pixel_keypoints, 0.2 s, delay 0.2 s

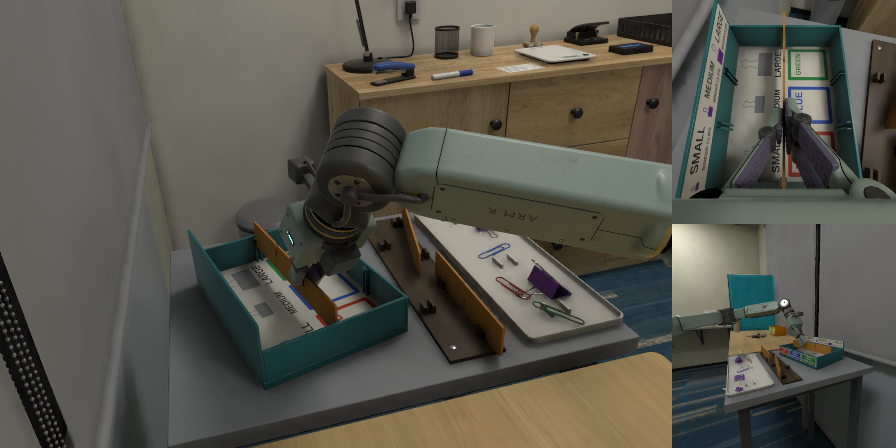R -41 59 691, -26 47 85, 87 -26 41, 2. Base. Camera 441, -5 -89 -46

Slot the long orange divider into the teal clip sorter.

R489536527461603522474597520 B500500500
